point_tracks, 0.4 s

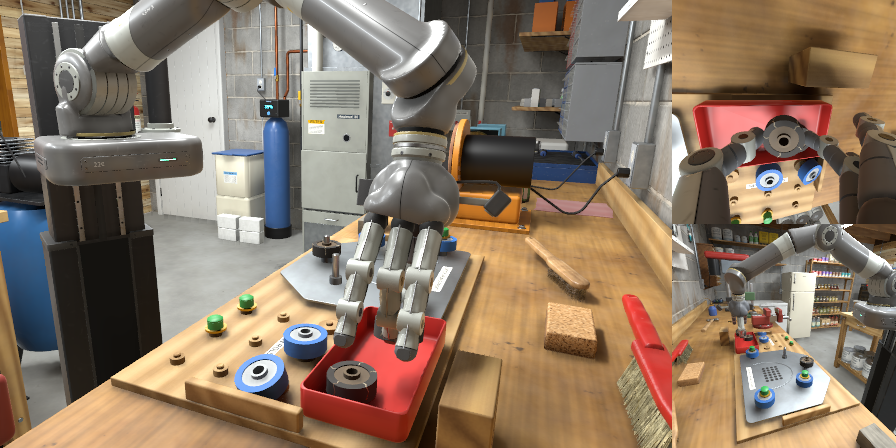R 73 105 537, -10 99 3, -37 -1 -93, 49, tips 0 -37 175, 30 98 175, 0 35 178, -30 99 175. Camera 1234, 1 -97 -26
0: (411.2, 209.9, 0.533)
1: (406.6, 310.5, 0.569)
2: (391.8, 321.1, 0.505)
3: (0.000, -0.037, 0.175)
4: (0.030, 0.098, 0.175)
5: (0.000, 0.035, 0.178)
6: (-0.030, 0.099, 0.175)

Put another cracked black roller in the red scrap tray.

0: (409.7, 227.6, 0.540)
1: (404.0, 327.2, 0.569)
2: (392.3, 336.9, 0.518)
3: (0.000, -0.019, 0.171)
5: (0.000, 0.009, 0.170)
6: (-0.030, 0.100, 0.175)
